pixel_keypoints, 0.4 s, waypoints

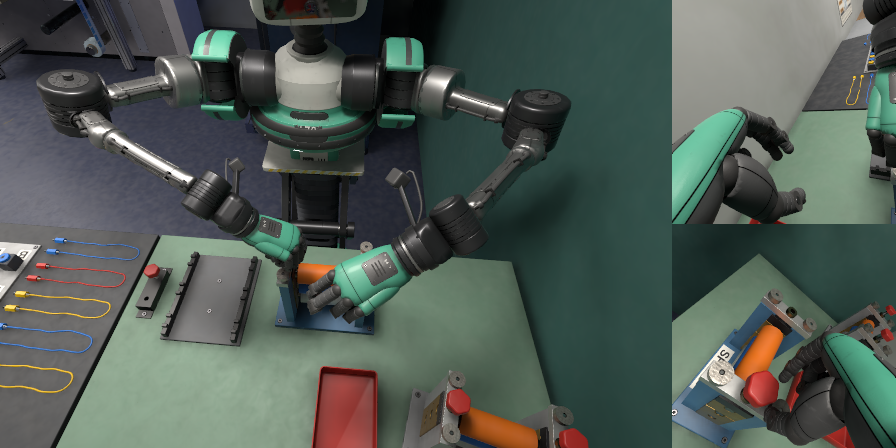R -103 70 703, -2 62 78, 100 5 -1, 17, tips 16 25 124, 15 71 126, 6 44 74, -10 40 66, -22 39 60. L -8 112 544, -42 51 75, 78 -23 58, 38, tips 15 -20 125, 24 -73 125, 6 -74 125, -10 -40 66, -22 -39 60. Base. Camera 849, 1 -62 -78

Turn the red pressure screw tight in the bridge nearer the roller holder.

R441466546440523540455524540t500500500i499498500m500500500r500500500l500500500 L530557499508595502477616497t500500500i500499500m500500500r500500500l500500500 B502500499
